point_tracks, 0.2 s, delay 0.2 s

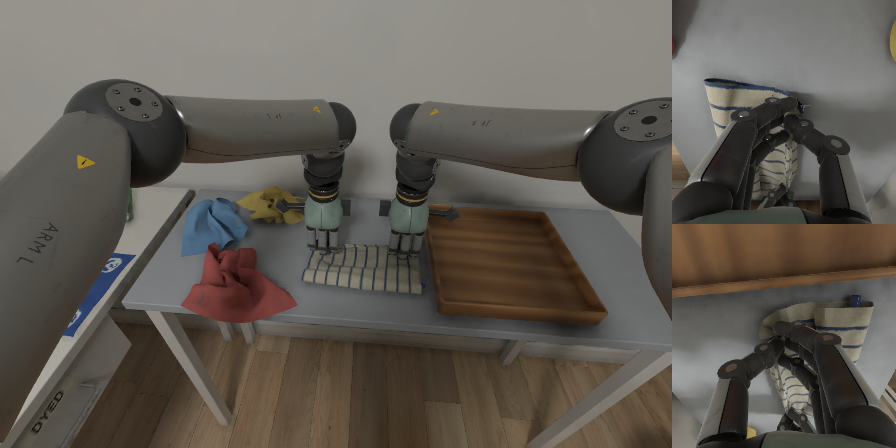R 145 57 730, 1 74 67, -10 67 -74, 0, tips 0 -9 144, 23 -2 144, 0 8 148, -23 -3 145. L -25 49 739, -1 74 68, 10 -67 73, 0, tips 0 10 145, 23 5 144, 0 -7 148, -23 2 144. Base. Camera 551, 0 -76 -66
0: (408.0, 207.2, 0.649)
1: (400.0, 245.5, 0.737)
2: (400.5, 252.0, 0.722)
3: (0.000, -0.009, 0.144)
4: (0.023, -0.002, 0.144)
5: (0.000, 0.008, 0.148)
6: (-0.023, -0.003, 0.145)
10: (323.1, 203.6, 0.657)
11: (324.5, 241.7, 0.746)
12: (323.4, 248.1, 0.731)
13: (0.000, 0.010, 0.145)
14: (0.023, 0.005, 0.144)
15: (0.000, -0.007, 0.148)
16: (-0.023, 0.002, 0.144)
base: (0.000, 0.000, 0.000)

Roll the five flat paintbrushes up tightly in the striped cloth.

0: (408.0, 205.9, 0.644)
1: (400.3, 244.2, 0.733)
2: (400.8, 250.8, 0.719)
3: (0.000, 0.002, 0.139)
4: (0.023, -0.003, 0.143)
5: (0.000, -0.002, 0.143)
6: (-0.023, -0.006, 0.144)
10: (322.7, 202.8, 0.652)
11: (324.2, 240.4, 0.742)
12: (323.0, 247.0, 0.727)
13: (0.000, -0.003, 0.139)
14: (0.023, 0.006, 0.144)
15: (0.000, 0.004, 0.144)
16: (-0.023, 0.003, 0.144)
